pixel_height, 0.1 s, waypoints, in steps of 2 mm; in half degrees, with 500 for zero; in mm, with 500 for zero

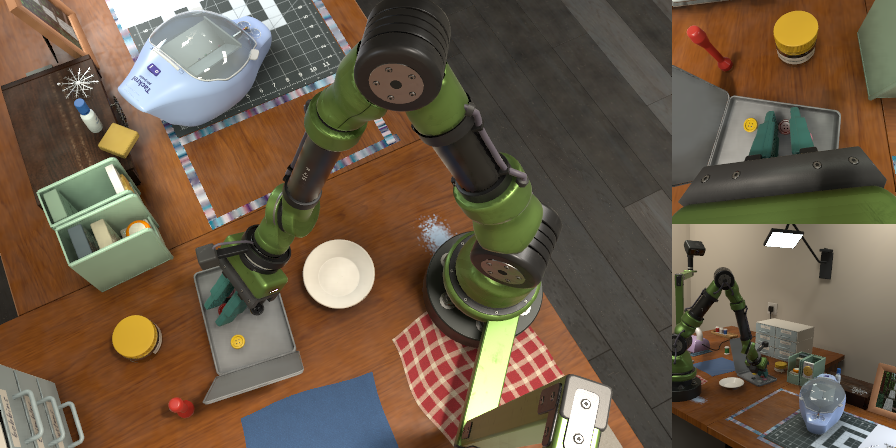R -175 876 233, -53 75 -39, -60 0 80, 21. Camera 1649, -1 92 39, 100 1 0

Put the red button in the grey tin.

R220308386500500500508
